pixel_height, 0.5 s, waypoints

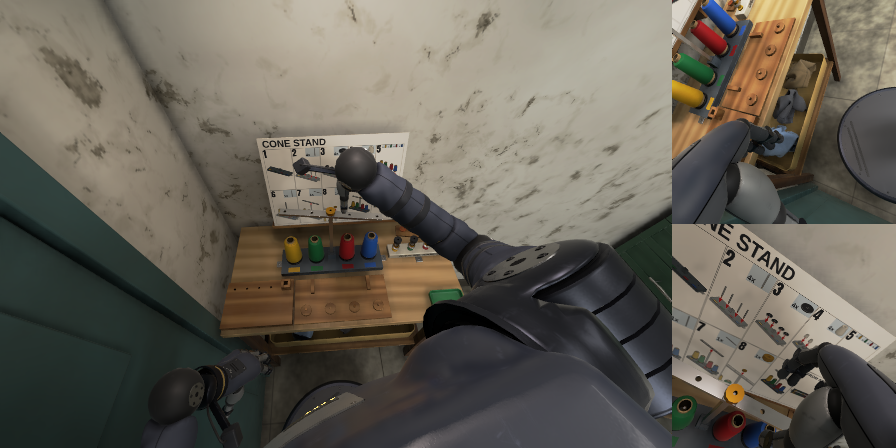R 25 477 459, -4 100 4, 12 -4 99, 59, tips 15 10 125, 24 84 125, 6 84 126, -10 40 66, -21 38 59. L -198 683 55, -14 96 -24, -58 -28 -77, 96, tips 15 12 123, 21 -106 124, 4 -106 125, -13 -107 122, -28 -104 102. Base. Head -33 52. Camera 824, 0 79 61, 100 0 0

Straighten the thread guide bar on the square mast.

R365208358496477496501t500500500i500500501m500500500r500500500l500500499 L247389141500500500500 B500500500 E501500
